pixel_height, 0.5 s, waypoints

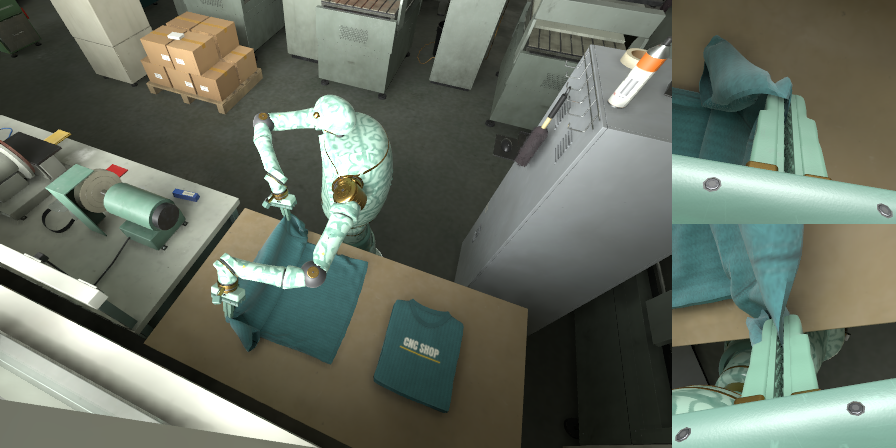R -196 1131 848, 14 97 -21, -91 21 37, 3. L -369 1130 400, -10 87 -49, -93 9 35, 3. Base. Camera 1283, 2 81 58, 100 -2 0

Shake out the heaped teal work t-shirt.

R286216152500500500501 L228314152500500500497 B550472499
